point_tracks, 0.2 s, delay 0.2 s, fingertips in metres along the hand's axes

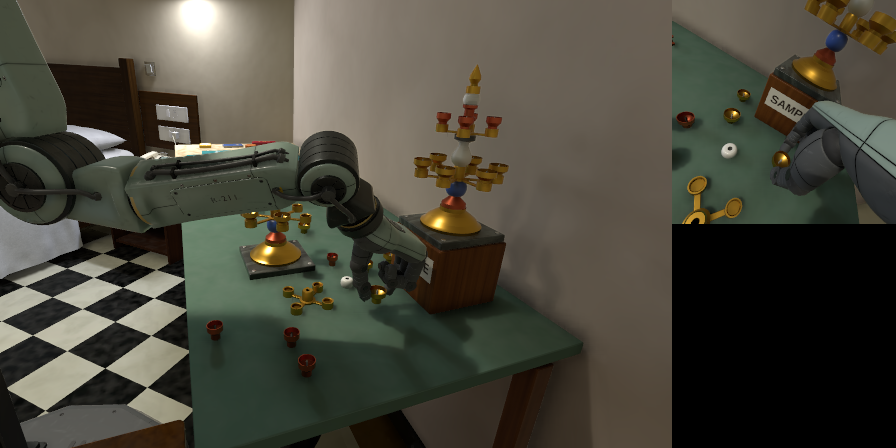R 69 107 627, -12 85 51, 91 -11 40, 11, tips 20 35 148, 20 79 149, 8 52 85, -13 49 75. Base. Camera 366, 5 -93 -37
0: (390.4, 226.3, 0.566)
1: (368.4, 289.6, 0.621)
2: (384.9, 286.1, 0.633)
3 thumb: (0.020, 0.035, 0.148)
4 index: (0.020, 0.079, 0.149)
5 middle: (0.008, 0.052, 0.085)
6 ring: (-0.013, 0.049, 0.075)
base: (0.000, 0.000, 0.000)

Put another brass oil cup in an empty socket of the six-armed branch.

0: (359.4, 180.7, 0.599)
1: (343.9, 244.1, 0.656)
2: (354.2, 242.6, 0.664)
3 thumb: (0.021, 0.045, 0.147)
4 index: (0.022, 0.070, 0.148)
5 middle: (0.008, 0.052, 0.080)
6 ring: (-0.013, 0.050, 0.071)
